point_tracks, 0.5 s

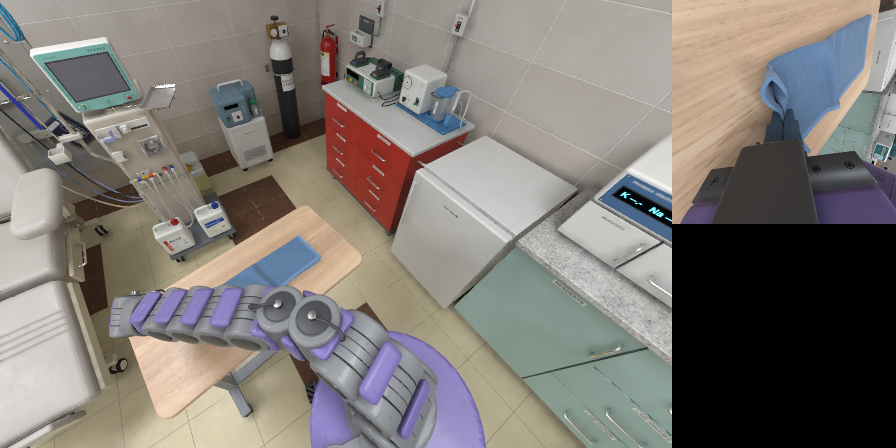R -392 271 894, 57 14 81, 61 -73 -30, 6. Base. Head -22 52. Camera 1747, 0 -61 -79
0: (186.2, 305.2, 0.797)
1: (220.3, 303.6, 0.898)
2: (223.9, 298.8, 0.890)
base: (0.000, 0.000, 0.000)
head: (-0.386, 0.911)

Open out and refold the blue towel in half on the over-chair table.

0: (186.3, 305.5, 0.797)
1: (219.2, 305.4, 0.901)
2: (225.2, 297.3, 0.887)
